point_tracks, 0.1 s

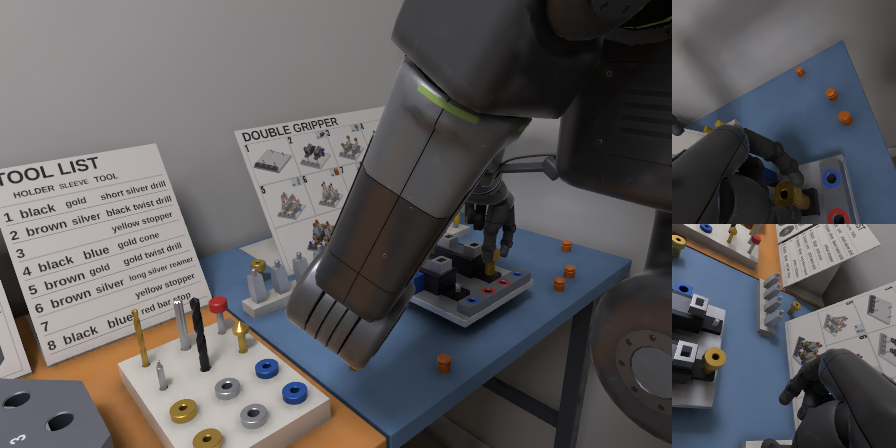R 202 -79 948, 5 93 36, -97 12 -20, 21, tips 15 22 124, 15 73 125, 6 44 74, -10 40 66, -22 39 60. L 253 43 786, 4 93 36, -50 33 -80, 5, tips 11 -31 126, 29 -58 125, 7 -44 70, -10 -42 62, -22 -41 56. Base. Camera 425, -4 -93 -36
0: (440.8, 120.4, 0.906)
1: (448.8, 181.5, 0.952)
2: (429.0, 183.8, 0.944)
3: (0.015, 0.022, 0.124)
4: (0.015, 0.073, 0.125)
5: (0.006, 0.044, 0.074)
6: (-0.010, 0.040, 0.066)
7: (-0.022, 0.039, 0.060)
10: (498.2, 177.6, 0.742)
11: (490.1, 252.4, 0.776)
12: (494.0, 246.6, 0.796)
13: (0.011, -0.031, 0.126)
14: (0.029, -0.058, 0.125)
15: (0.007, -0.044, 0.070)
16: (-0.010, -0.042, 0.062)
17: (-0.022, -0.041, 0.056)
base: (0.000, 0.000, 0.000)

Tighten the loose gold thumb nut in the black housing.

0: (440.3, 120.8, 0.907)
1: (448.4, 181.7, 0.954)
2: (428.7, 184.0, 0.946)
4: (0.015, 0.072, 0.125)
7: (-0.021, 0.039, 0.060)
10: (496.1, 178.0, 0.745)
11: (487.7, 252.9, 0.778)
12: (492.1, 246.2, 0.801)
13: (0.001, -0.030, 0.125)
14: (0.031, -0.065, 0.126)
16: (-0.010, -0.042, 0.063)
17: (-0.021, -0.041, 0.056)
